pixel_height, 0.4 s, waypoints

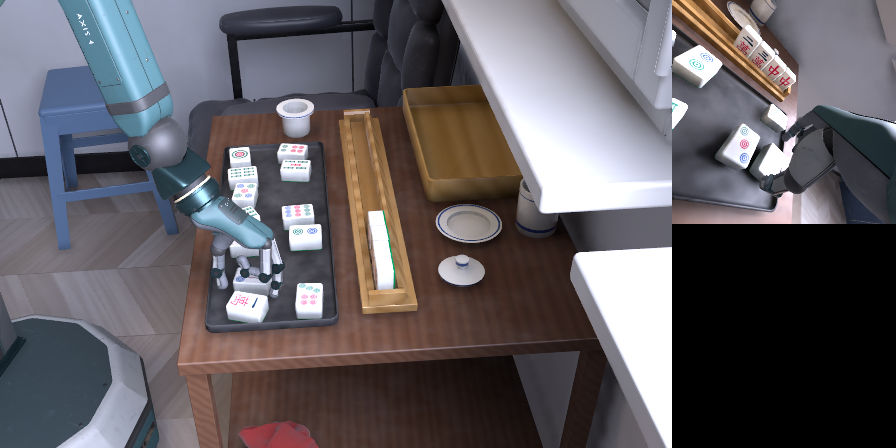R -146 726 854, -4 99 -16, 96 0 -27, 41, tips 15 8 124, 15 85 126, 6 43 74. Camera 779, -2 59 81, 100 3 0

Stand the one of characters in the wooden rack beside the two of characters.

R249299025500500500500t500500500i500501500m500500499
